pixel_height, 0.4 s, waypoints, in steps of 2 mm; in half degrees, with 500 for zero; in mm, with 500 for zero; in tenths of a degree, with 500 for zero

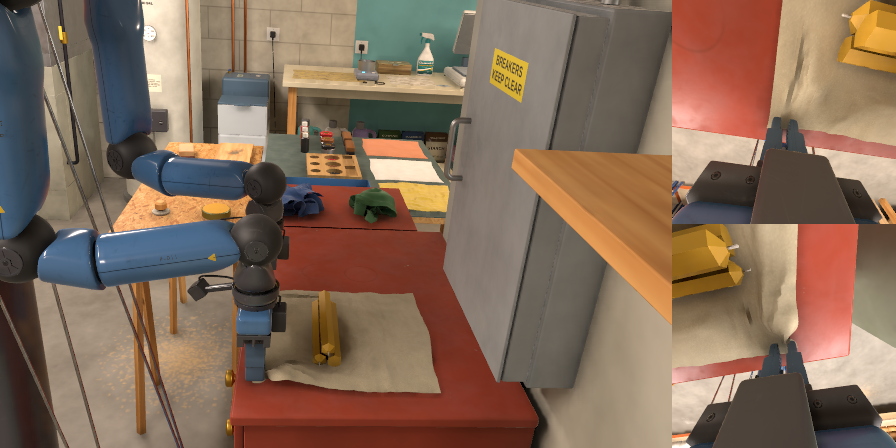R -89 596 783, 0 100 0, 5 0 -100, 12. L -102 596 1022, 0 100 0, 5 0 -100, 11. Base. Camera 1530, 2 40 92, 100 -6 0

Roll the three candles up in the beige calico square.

R254368465501500500491 L263293465500500501492 B500500500
